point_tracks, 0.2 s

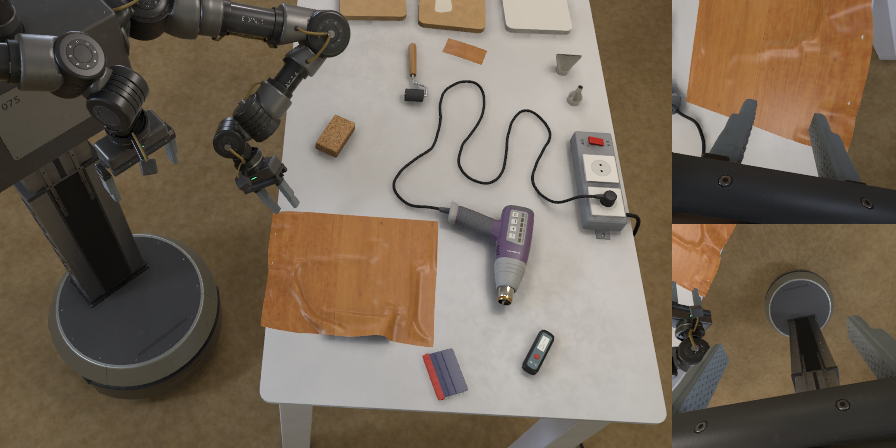R -337 -86 1255, -5 50 87, -73 57 -37, 110. L -121 -45 1685, 54 71 46, -79 23 57, 49. Camera 1543, 5 -50 -87
0: (129.1, 132.4, 1.151)
1: (173.3, 154.0, 1.279)
2: (111.6, 194.5, 1.231)
10: (253.5, 166.2, 1.630)
11: (272.9, 207.5, 1.704)
12: (294.9, 200.3, 1.665)

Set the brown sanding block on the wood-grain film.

0: (128.9, 132.9, 1.150)
1: (173.1, 154.5, 1.278)
2: (111.4, 195.0, 1.231)
10: (257.7, 160.9, 1.631)
11: (275.1, 202.5, 1.708)
12: (297.7, 196.0, 1.669)
